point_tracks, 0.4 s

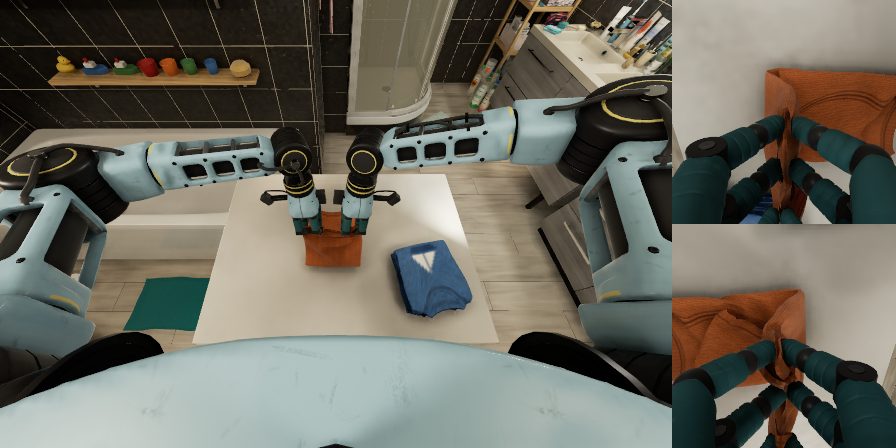R 38 13 571, -9 64 76, 1 77 -64, 0, tips 19 -12 130, 19 4 131, -19 9 133, -19 -5 131. L -62 11 570, 8 63 77, 0 -77 64, 1, tips 18 11 130, 19 -6 131, -19 -6 132, -19 10 132. Base. Head 0 60. Camera 656, 0 -50 -87
0: (357.9, 193.0, 0.479)
1: (349.9, 224.9, 0.577)
2: (350.3, 231.0, 0.564)
3: (0.019, -0.012, 0.130)
4: (0.019, 0.004, 0.131)
5: (-0.019, 0.009, 0.133)
6: (-0.019, -0.005, 0.131)
10: (301.0, 192.6, 0.478)
11: (310.7, 224.2, 0.577)
12: (310.2, 230.5, 0.564)
13: (0.018, 0.011, 0.130)
14: (0.019, -0.006, 0.131)
15: (-0.019, -0.006, 0.132)
16: (-0.019, 0.010, 0.132)
base: (0.000, 0.000, 0.000)
head: (-0.001, 1.048)

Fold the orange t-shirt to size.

0: (356.0, 180.5, 0.516)
1: (348.9, 213.3, 0.613)
2: (349.3, 218.7, 0.600)
3: (0.018, 0.015, 0.114)
4: (0.019, -0.035, 0.097)
5: (-0.019, -0.035, 0.096)
6: (-0.019, 0.035, 0.096)
10: (302.9, 179.7, 0.515)
11: (311.7, 212.5, 0.612)
12: (311.2, 217.9, 0.599)
13: (0.018, -0.017, 0.113)
14: (0.019, 0.034, 0.097)
15: (-0.019, 0.036, 0.095)
16: (-0.019, -0.033, 0.097)
